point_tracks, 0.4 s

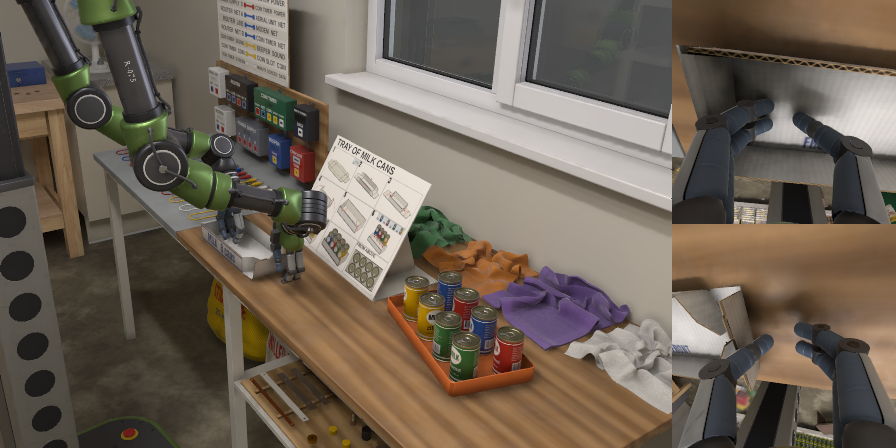R -124 114 1694, -14 81 57, 54 55 -64, 23, tips 0 -20 145, 12 20 147, -12 20 147. L -279 34 1905, -3 90 44, 57 37 -73, 20, tips 0 18 142, 12 -19 145, -12 -19 145. Base. Camera 1638, 1 -91 -41
0: (288.2, 230.5, 1.625)
1: (278.9, 265.4, 1.708)
2: (287.7, 276.0, 1.681)
3: (0.000, -0.020, 0.145)
4: (0.012, 0.020, 0.147)
5: (-0.012, 0.020, 0.147)
10: (230.0, 195.0, 1.853)
11: (235.1, 238.6, 1.891)
12: (228.2, 232.9, 1.920)
13: (0.000, 0.018, 0.142)
14: (0.012, -0.019, 0.145)
15: (-0.012, -0.019, 0.145)
base: (0.000, 0.000, 0.000)

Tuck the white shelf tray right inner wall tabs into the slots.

0: (278.8, 225.4, 1.662)
1: (272.2, 263.3, 1.737)
2: (281.2, 272.3, 1.707)
3: (0.000, -0.021, 0.146)
10: (229.2, 199.3, 1.858)
11: (234.1, 243.0, 1.895)
12: (226.6, 236.6, 1.927)
13: (0.000, 0.021, 0.144)
14: (0.012, -0.020, 0.146)
15: (-0.012, -0.020, 0.146)
